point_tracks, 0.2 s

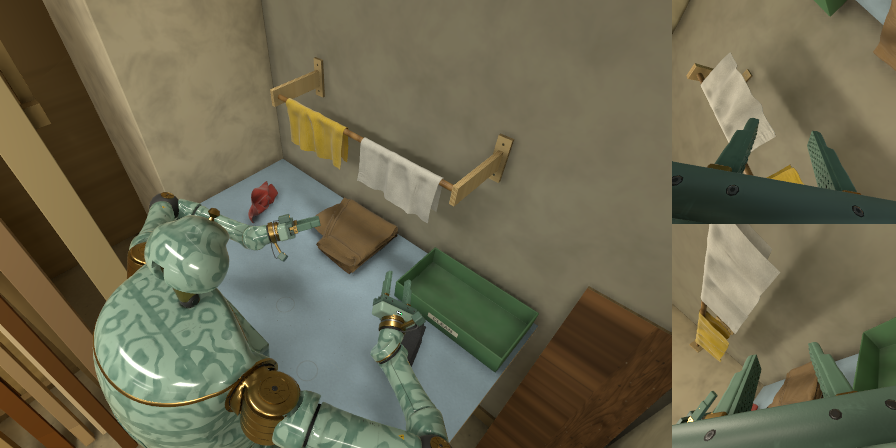R 174 157 1115, 20 -78 59, 85 44 30, 54. L -64 -8 1290, 97 -26 2, -7 -20 98, 55. Base. Camera 1158, -2 -71 -70
0: (392.4, 319.3, 1.045)
1: (386.6, 274.1, 1.104)
2: (407.9, 284.6, 1.126)
10: (278.9, 230.0, 1.287)
11: (314.7, 218.2, 1.326)
12: (315.3, 222.8, 1.253)
base: (0.000, 0.000, 0.000)

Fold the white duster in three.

0: (392.4, 316.6, 1.056)
1: (387.9, 270.8, 1.107)
2: (408.4, 281.2, 1.132)
10: (282.4, 230.2, 1.292)
11: (317.9, 217.2, 1.327)
12: (317.8, 221.0, 1.253)
